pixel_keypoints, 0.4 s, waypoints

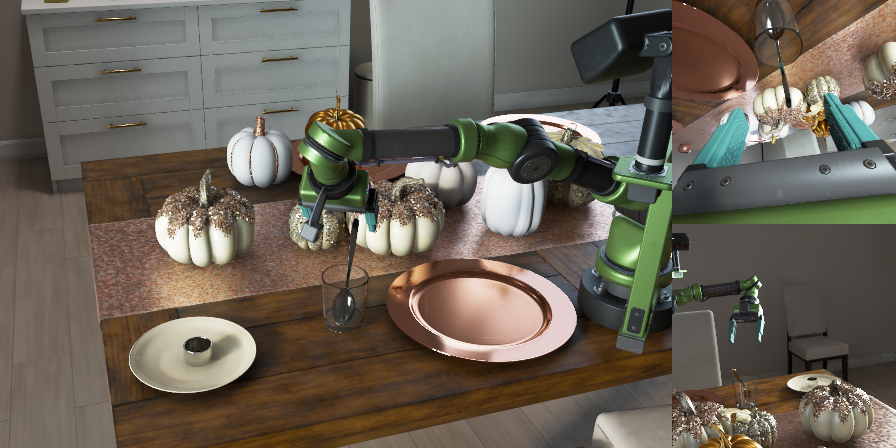R 10 -10 1264, 11 42 90, -98 -10 17, 85. Camera 1552, 2 -89 -46

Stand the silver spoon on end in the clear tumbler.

R497436501541494500470484501
